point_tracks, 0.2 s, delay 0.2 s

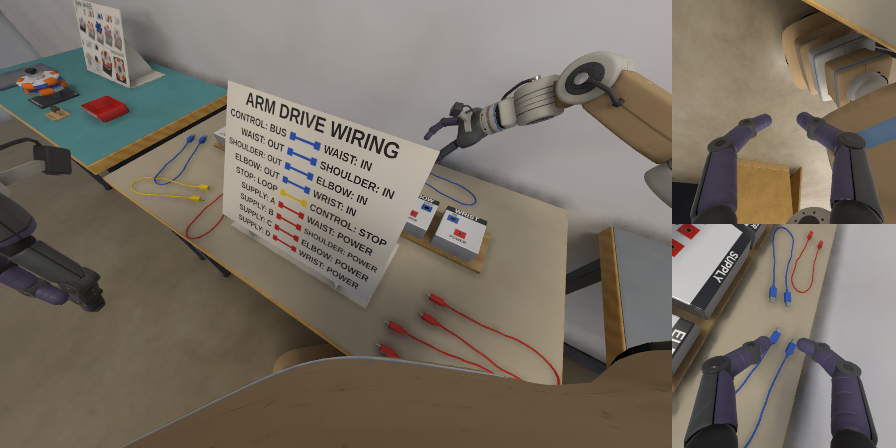R 252 -220 616, -52 2 85, 24 -96 17, 29, tips 0 -23 146, 0 23 146. L -287 79 242, 0 75 66, 99 11 -13, 28, tips 0 23 146, 0 -22 147. Base. Head -8 54. Camera 1327, 0 -58 -81
0: (472.2, 125.7, 0.514)
1: (425.3, 150.9, 0.612)
2: (428.2, 135.0, 0.621)
3: (0.000, -0.023, 0.146)
4: (0.000, 0.023, 0.146)
10: (-59.8, 208.1, 0.163)
11: (88.7, 299.6, 0.239)
12: (51.4, 292.9, 0.245)
13: (0.000, 0.023, 0.146)
14: (0.000, -0.022, 0.147)
base: (0.000, 0.000, 0.000)
head: (-0.141, 0.943)

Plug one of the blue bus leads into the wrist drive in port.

0: (457.6, 152.9, 0.591)
1: (411.8, 156.6, 0.668)
2: (420.1, 147.5, 0.685)
10: (-59.3, 208.1, 0.163)
11: (89.1, 299.6, 0.239)
12: (51.2, 292.8, 0.246)
13: (0.000, 0.024, 0.146)
head: (-0.140, 0.941)
